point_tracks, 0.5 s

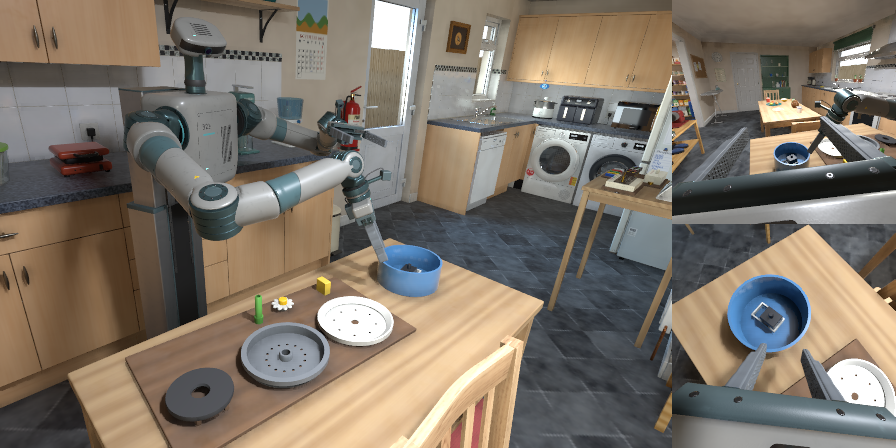R 123 73 1082, 38 85 36, -1 40 -92, 62. L 102 -271 1294, 50 42 -76, -84 3 -54, 128. Base. Camera 583, 6 -92 -38
0: (364.7, 212.0, 1.039)
1: (378.7, 243.2, 1.120)
2: (381.6, 257.0, 1.044)
10: (347.1, 131.3, 1.385)
11: (347.6, 138.2, 1.254)
12: (383.8, 142.1, 1.334)
base: (0.000, 0.000, 0.000)

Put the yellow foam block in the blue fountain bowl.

0: (323.9, 223.2, 0.973)
1: (334.9, 250.9, 1.072)
2: (348.6, 265.2, 1.004)
10: (347.1, 131.4, 1.385)
11: (347.6, 138.3, 1.254)
12: (383.8, 142.1, 1.334)
